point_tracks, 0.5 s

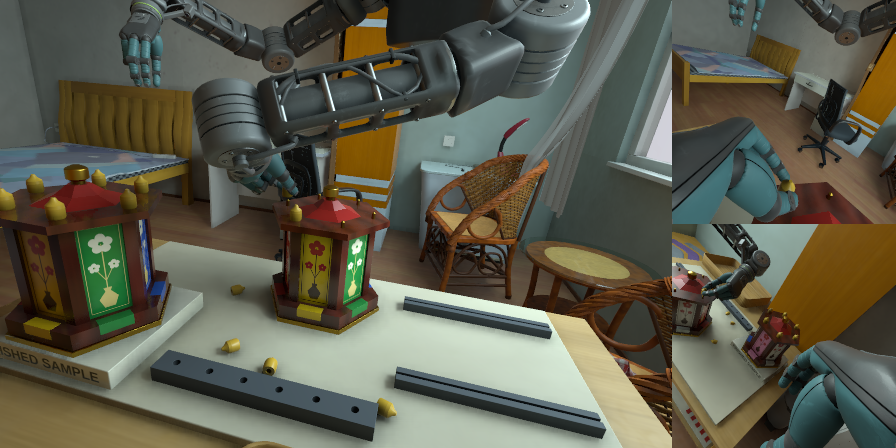R -410 -317 773, -8 94 34, 11 34 -93, 63, tips 15 8 124, 23 86 125, 6 86 126, -10 40 66. L -84 -62 588, 48 44 76, 72 29 -63, 4, tips 15 -34 124, 16 -62 125, 7 -45 63, -10 -43 56. Base. Camera 1143, 8 -94 -34
0: (142.9, 17.2, 0.733)
1: (155.7, 79.8, 0.812)
2: (140.9, 78.4, 0.735)
3: (0.015, 0.008, 0.124)
4: (0.023, 0.086, 0.125)
5: (0.006, 0.086, 0.126)
6: (-0.010, 0.040, 0.066)
10: (234.9, 142.2, 0.497)
11: (289.7, 187.7, 0.580)
12: (280.6, 184.6, 0.595)
13: (0.015, -0.034, 0.124)
14: (0.016, -0.062, 0.125)
15: (0.007, -0.045, 0.063)
16: (-0.010, -0.043, 0.056)
base: (0.000, 0.000, 0.000)

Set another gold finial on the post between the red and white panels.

0: (143.0, 17.2, 0.733)
1: (155.7, 79.8, 0.812)
2: (141.0, 78.4, 0.735)
10: (235.4, 149.8, 0.500)
11: (289.1, 193.6, 0.585)
12: (281.6, 190.9, 0.598)
13: (0.016, -0.047, 0.120)
14: (0.017, -0.049, 0.121)
